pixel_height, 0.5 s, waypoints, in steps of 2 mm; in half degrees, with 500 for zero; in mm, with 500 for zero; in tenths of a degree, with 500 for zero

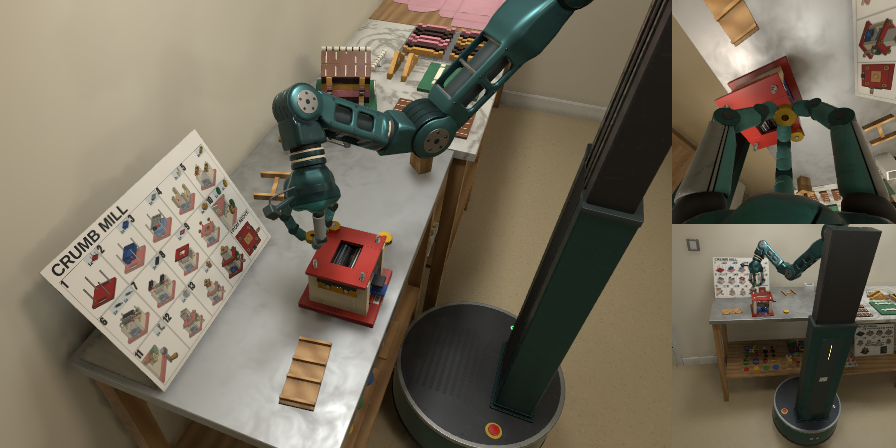R -44 660 662, 0 100 1, -30 -1 95, 21, tips 0 -18 152, 18 10 152, -15 9 152. Base. Camera 1700, 0 69 72, 100 0 0

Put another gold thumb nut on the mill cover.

R314250511500476500485t501510496i489490494m509495495
